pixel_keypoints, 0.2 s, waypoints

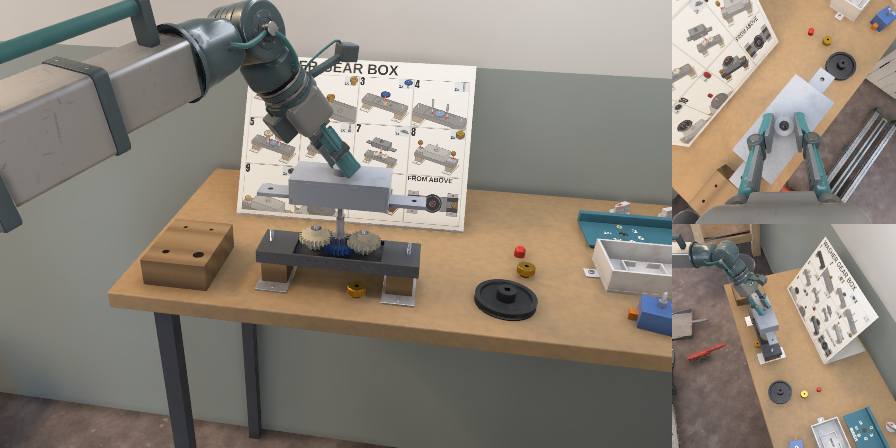R 7 -89 820, 49 57 66, 53 41 -74, 25. Camera 507, 2 -88 -47

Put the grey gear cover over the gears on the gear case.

R459340514500424501507431524
